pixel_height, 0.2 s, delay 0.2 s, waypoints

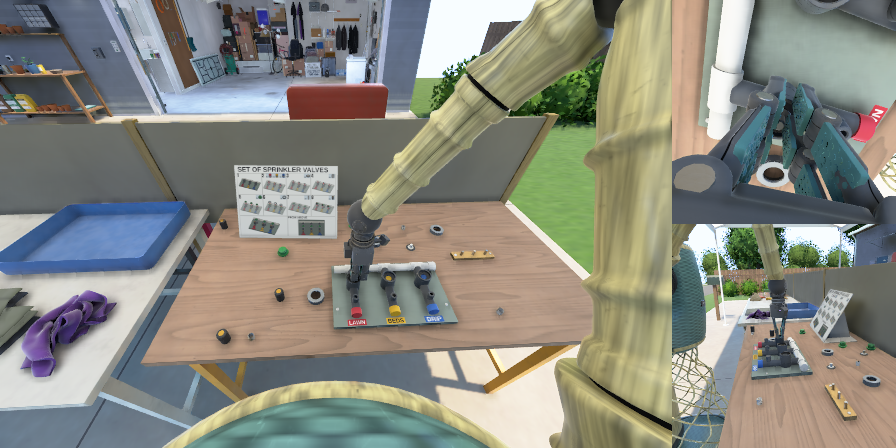R 71 580 432, 0 100 0, 6 0 -100, 10. Base. Head 0 41. Camera 665, 0 65 76, 100 0 0

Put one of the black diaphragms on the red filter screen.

R358273086499500500511 B500500500
